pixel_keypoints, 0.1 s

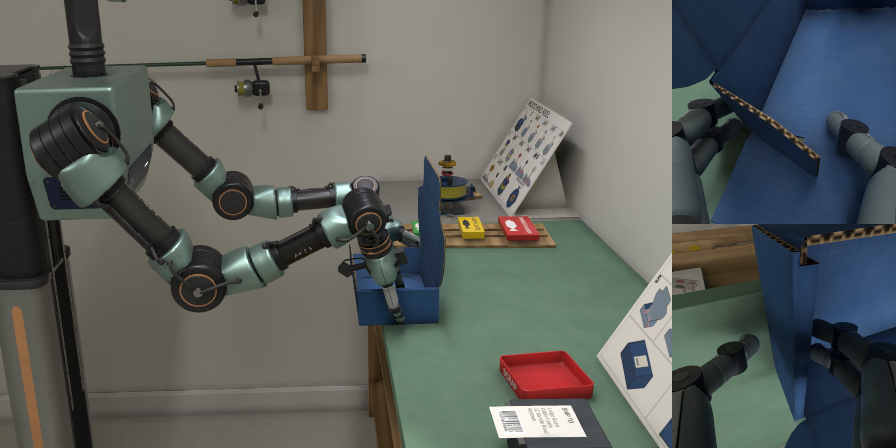R 120 157 1500, 30 76 58, -3 -60 80, 41, tips 0 -30 146, 12 28 146, -12 29 147. L 156 98 1729, 36 72 -59, -93 30 -20, 73, tips 0 45 145, 12 -45 146, -12 -44 147. Base. Camera 664, -2 -95 -31

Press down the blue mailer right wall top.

R545536495564621494560586497t500499500i500501500m500501500 L547509502551576503586558502t500499500i500500500m500500500 B500500500
